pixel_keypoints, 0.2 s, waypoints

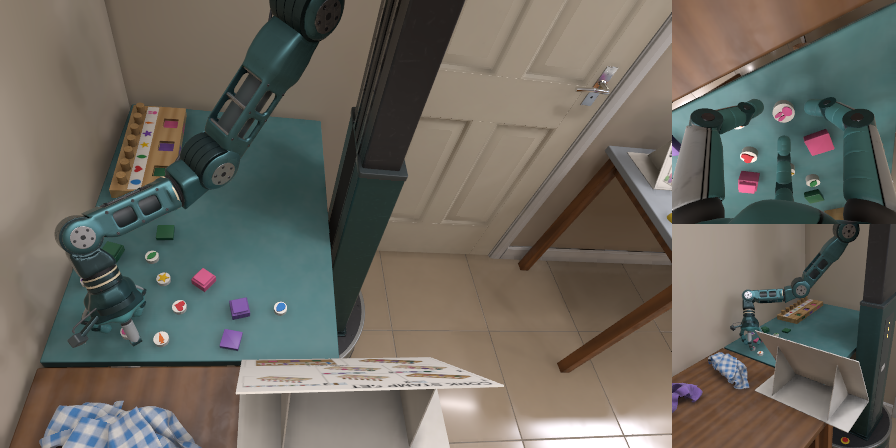R -430 209 895, -16 62 77, -64 -66 39, 55, tips 0 -36 152, 31 18 152, -31 18 153. Base. Camera 919, 16 -62 -77

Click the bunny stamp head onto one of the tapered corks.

R279612511299669514285638506t500511500i491495501m510494500 B500500500
